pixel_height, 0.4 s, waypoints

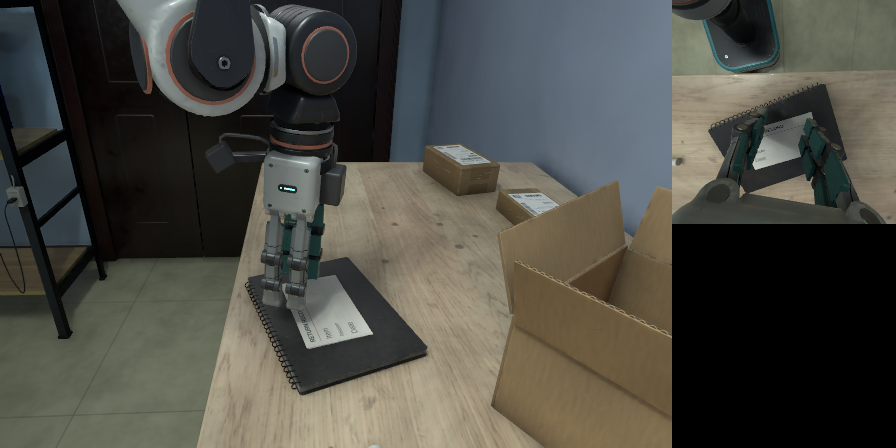R -43 299 457, -7 100 2, 19 0 98, 55. Camera 356, 1 45 89, 100 -2 0

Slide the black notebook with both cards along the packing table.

R291291056499560498509
